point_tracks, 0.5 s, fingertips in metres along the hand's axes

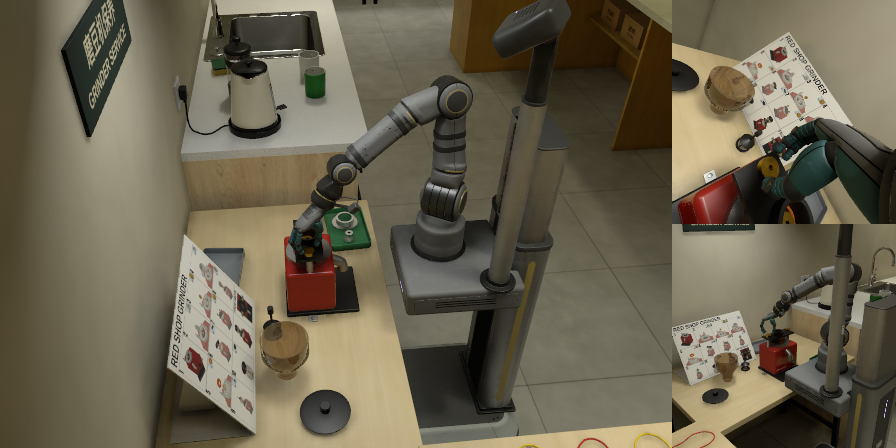R -70 56 1572, 1 78 63, -87 32 -38, 33, tips 13 17 104, 20 62 105, 5 62 105. Base. Camera 1252, -1 -78 -62
0: (305.3, 207.4, 1.496)
1: (316.6, 241.5, 1.582)
2: (298.1, 248.4, 1.562)
3 thumb: (0.013, 0.017, 0.104)
4 index: (0.020, 0.062, 0.105)
5 middle: (0.005, 0.062, 0.105)
base: (0.000, 0.000, 0.000)

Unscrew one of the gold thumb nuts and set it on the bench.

0: (305.8, 208.3, 1.496)
1: (318.7, 246.1, 1.570)
2: (297.8, 245.9, 1.572)
3 thumb: (0.013, 0.016, 0.104)
